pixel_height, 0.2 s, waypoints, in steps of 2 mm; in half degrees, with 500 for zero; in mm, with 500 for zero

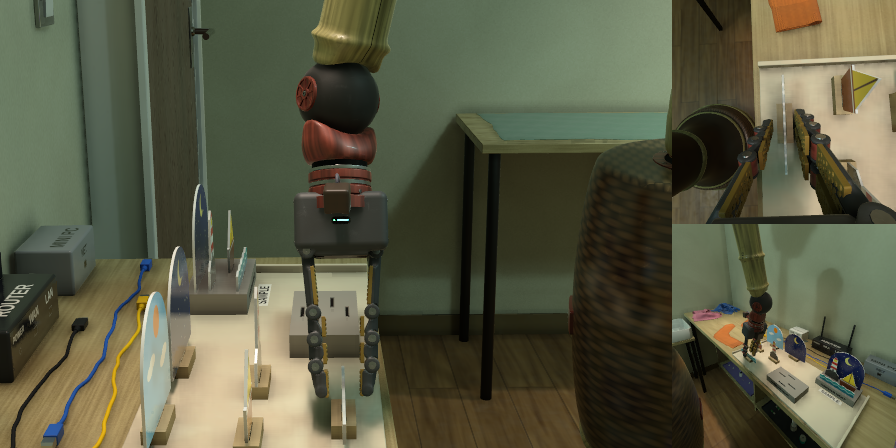R 6 399 920, 2 93 -37, -100 1 -1, 30. Camera 1208, 0 26 97, 100 0 0

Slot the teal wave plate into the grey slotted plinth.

R343379402500500500500
